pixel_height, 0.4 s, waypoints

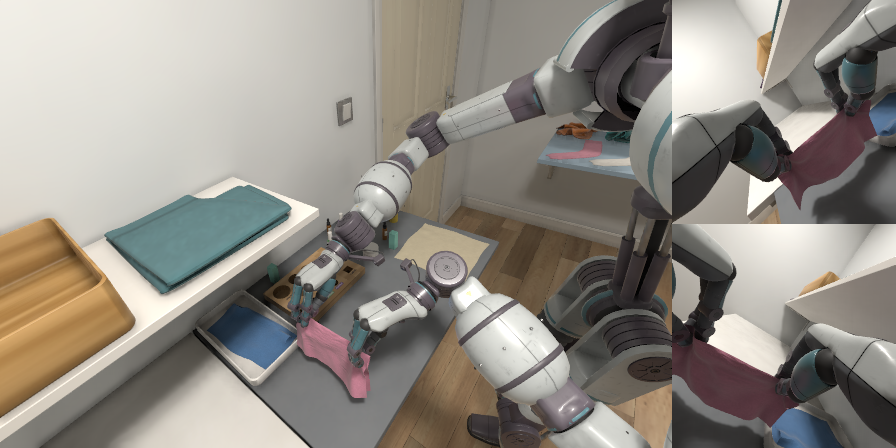R -133 609 497, -38 84 -38, -60 -54 -59, 0, tips 22 47 154, 31 61 155, 10 60 154. L -9 609 392, -46 84 -28, 73 54 42, 0, tips 19 -47 153, 30 -61 154, 5 -61 153. Base. Camera 755, -5 57 82, 100 9 0

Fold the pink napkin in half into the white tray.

R303317145500500500500t504540480i497474487m497488493 L357353146500500500501t508463482i498526487m501510494
